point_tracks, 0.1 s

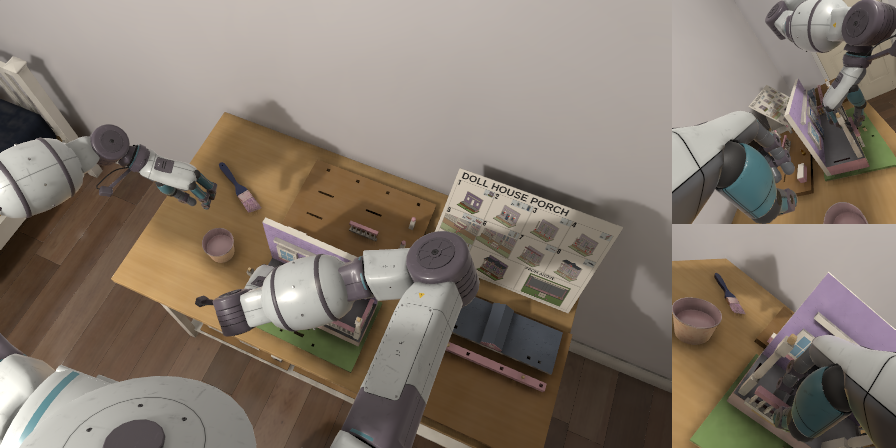R -172 188 1377, 6 47 88, 39 -82 41, 5, tips 21 46 153, 33 71 154, 9 70 154. L -347 -60 1349, 26 46 85, -96 4 27, 19, tips 21 -38 153, 34 -78 155, 9 -78 155. Base. Camera 1441, 0 -45 -89
0: (259.8, 278.4, 1.271)
1: (266.2, 300.3, 1.372)
2: (270.5, 291.8, 1.382)
3: (0.021, 0.046, 0.153)
4: (0.033, 0.071, 0.154)
5: (0.009, 0.070, 0.154)
10: (172.6, 173.6, 1.246)
11: (190.2, 199.5, 1.354)
12: (204.2, 198.8, 1.343)
13: (0.021, -0.038, 0.153)
14: (0.034, -0.078, 0.155)
15: (0.009, -0.078, 0.155)
base: (0.000, 0.000, 0.000)

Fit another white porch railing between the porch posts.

0: (259.8, 278.5, 1.271)
1: (266.7, 299.4, 1.372)
2: (270.1, 292.5, 1.381)
3: (0.023, 0.062, 0.147)
4: (0.032, 0.062, 0.151)
5: (0.008, 0.062, 0.150)
10: (172.4, 173.6, 1.247)
11: (190.0, 199.5, 1.354)
12: (204.0, 198.7, 1.343)
13: (0.022, -0.037, 0.153)
14: (0.034, -0.079, 0.155)
